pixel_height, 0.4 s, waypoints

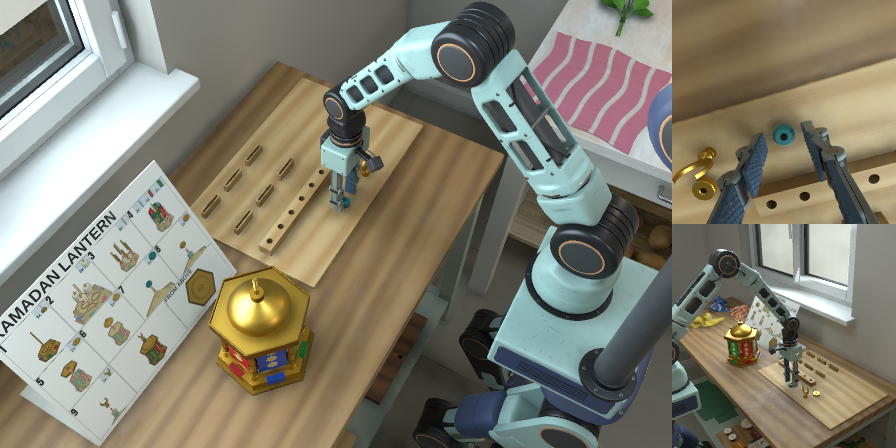R 28 1196 944, 0 100 0, -51 0 -86, 44. Base. Camera 1242, 1 81 59, 100 -1 0

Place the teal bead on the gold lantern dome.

R343197034500500501460 B500500500
